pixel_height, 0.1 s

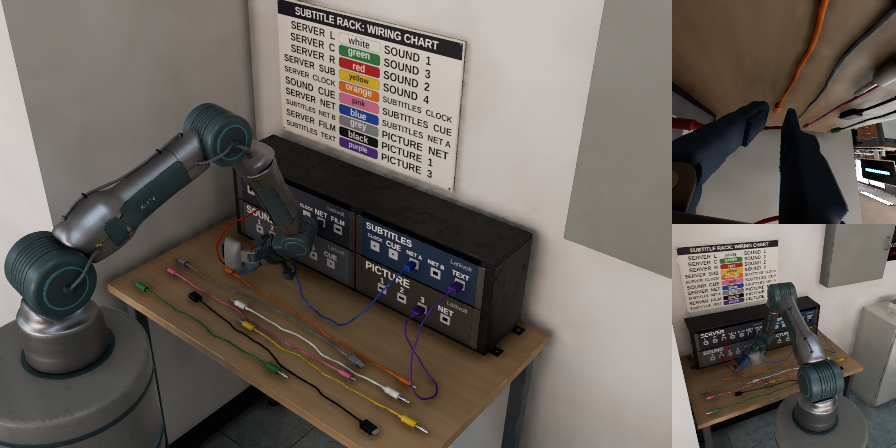R -244 1124 1634, -62 66 43, -66 -14 -74, 20. Base. Camera 1170, 0 52 85, 100 1 0

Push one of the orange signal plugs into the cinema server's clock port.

R234264040507502508500 B500500500
